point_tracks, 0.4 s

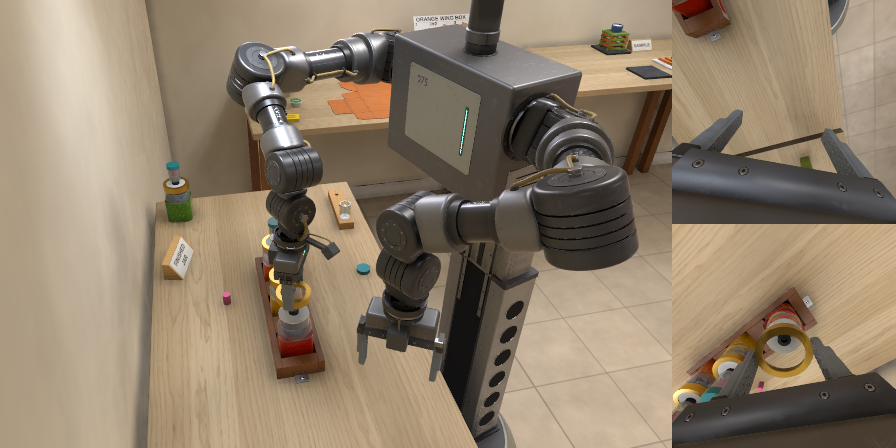R -89 140 1186, -2 83 56, -18 55 -81, 72. L 104 236 964, -1 82 57, 96 18 -23, 110. Base. Camera 1832, 1 -82 -57
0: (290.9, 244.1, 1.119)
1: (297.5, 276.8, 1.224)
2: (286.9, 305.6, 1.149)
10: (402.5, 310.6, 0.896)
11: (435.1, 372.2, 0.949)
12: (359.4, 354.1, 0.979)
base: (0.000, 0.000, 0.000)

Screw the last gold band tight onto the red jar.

0: (290.6, 248.7, 1.124)
1: (296.8, 282.1, 1.225)
2: (287.2, 308.2, 1.158)
10: (402.2, 310.2, 0.896)
11: (434.8, 371.9, 0.949)
12: (359.2, 353.8, 0.979)
